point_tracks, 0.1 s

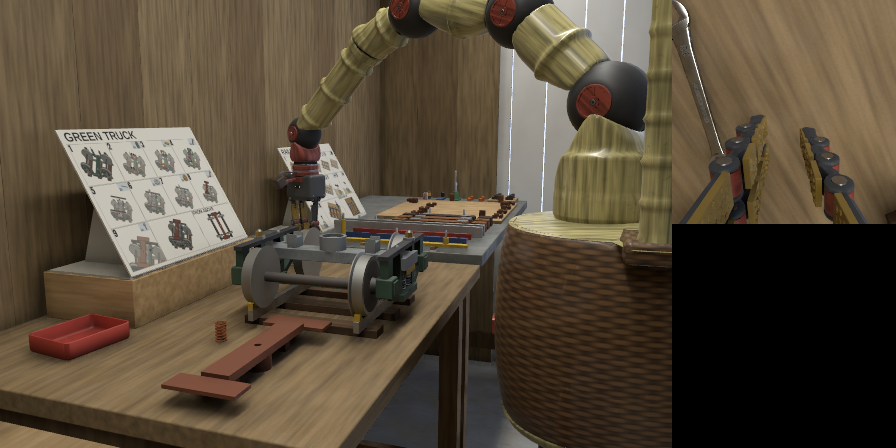R -70 57 1560, 2 99 14, 70 9 -71, 28. Base. Camera 364, -1 -99 -16
0: (305.3, 197.5, 1.544)
1: (300.1, 245.1, 1.578)
2: (313.1, 247.3, 1.543)
base: (0.000, 0.000, 0.000)

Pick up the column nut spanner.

0: (294.0, 201.2, 1.593)
1: (288.2, 247.1, 1.627)
2: (302.1, 249.3, 1.596)
